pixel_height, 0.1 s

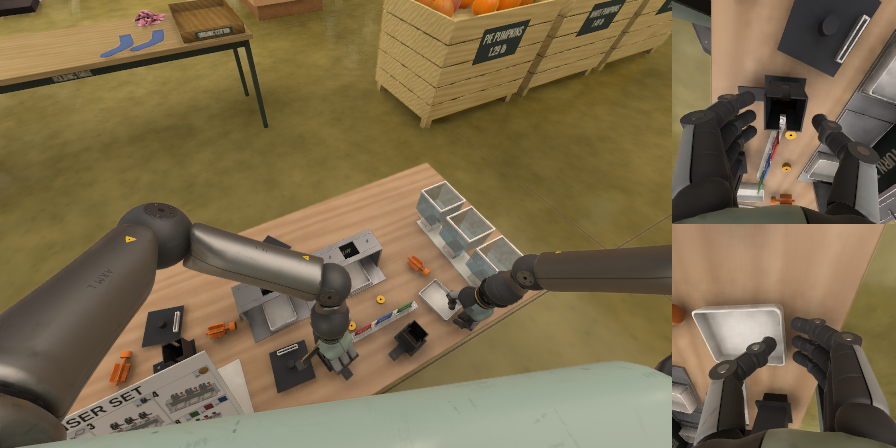R 365 829 289, -9 99 11, 61 14 -78, 17, tips 0 -18 145, 23 17 146, 0 17 146, -23 17 146. L -13 759 173, 0 100 0, -64 -1 77, 66, tips 0 43 145, 23 -41 147, 0 -41 147, -23 -41 147. Base. Camera 864, 0 80 60, 100 0 0

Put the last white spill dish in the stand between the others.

R455311026500500500493t500504500i500496500m500496500r500496500 L331348087500500500491t500495500i500505500m500505500r500505500 B500500500
